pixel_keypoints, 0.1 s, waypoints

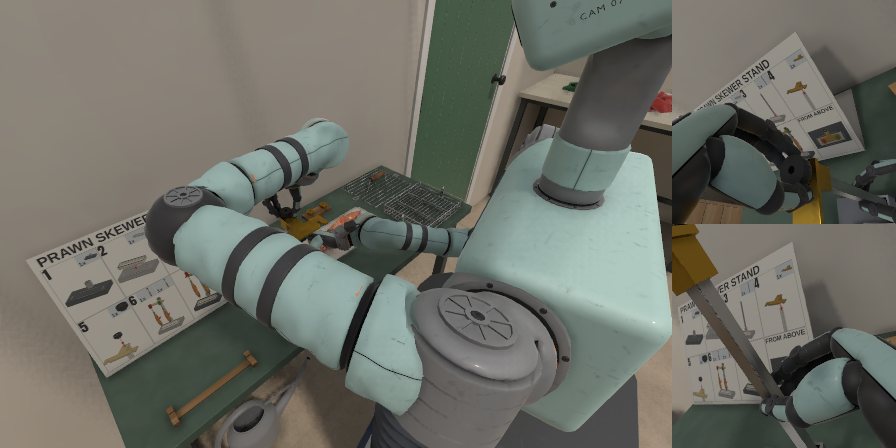R -104 81 815, -68 66 -31, -69 -45 57, 7, tips 13 30 105, 20 50 105, 5 50 105. L -110 -26 720, 1 78 62, 96 16 -22, 22, tips 12 -20 105, 20 -55 106, 5 -54 106. Base. Camera 727, -2 -78 -63

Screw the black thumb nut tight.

R491500500459551503455545498t503518493i499493497m499490495 L442407500455482502443479497t501492497i499503498m500502498 B501500500
